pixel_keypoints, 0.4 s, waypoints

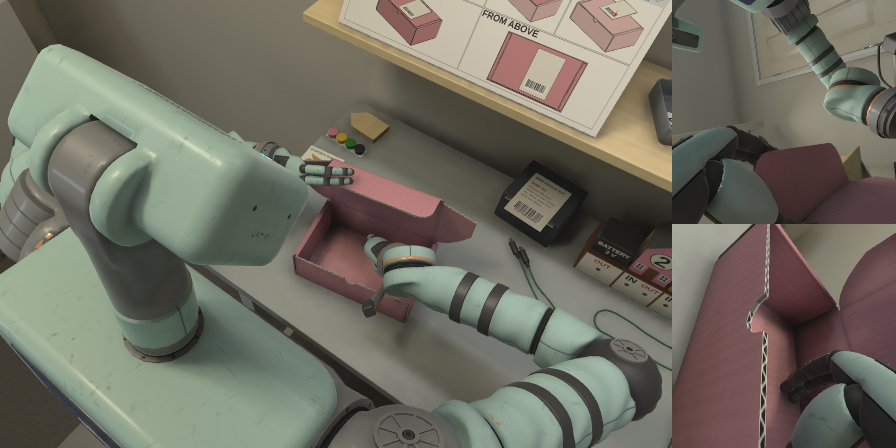R 83 80 953, 18 44 88, -46 -75 47, 63, tips 8 1 104, 16 77 105, 3 76 105. L 10 -77 836, 99 6 16, -15 -16 98, 54, tips 15 -9 105, 17 -76 105, 3 -74 105. Base. Camera 1653, 0 -55 -83

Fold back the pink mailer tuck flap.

R537530513555594512535544510t505502501i501498500m500500500 L435424533504437534510437520t496512499i501500499m500500500 B500500500
